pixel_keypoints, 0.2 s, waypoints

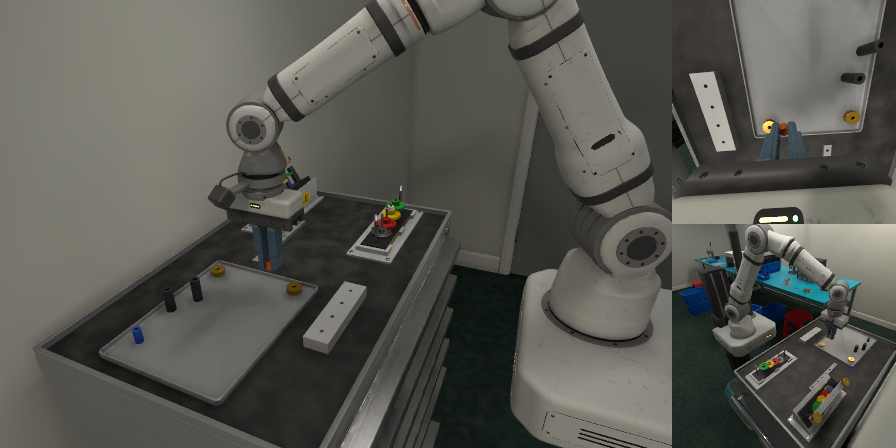R -106 58 732, 2 89 45, -91 -17 38, 11. Base. Camera 457, -2 -89 -46

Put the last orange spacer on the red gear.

R454427542464529542453525536 B500500500
